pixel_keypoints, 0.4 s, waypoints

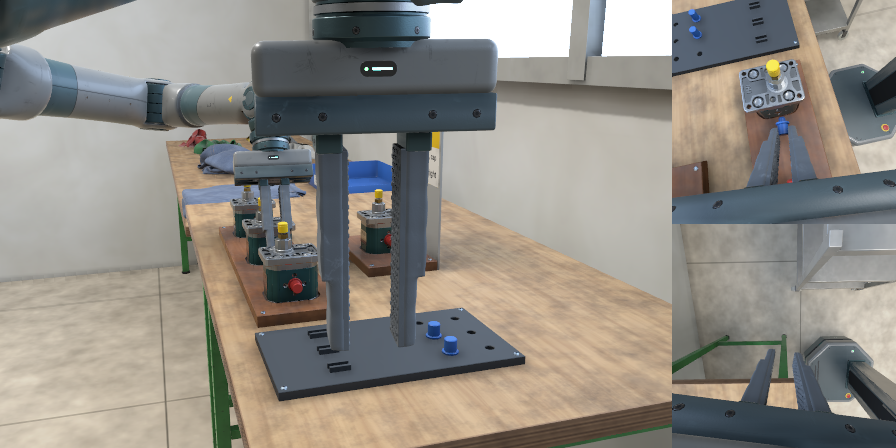R 21 60 393, 1 97 26, -99 4 -11, 28. L -93 43 1058, 9 98 -20, -98 6 -19, 14. Base. Camera 368, -1 -97 -25

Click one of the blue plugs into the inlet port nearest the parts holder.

R535354498 L435452503437556497450554496 B500501500
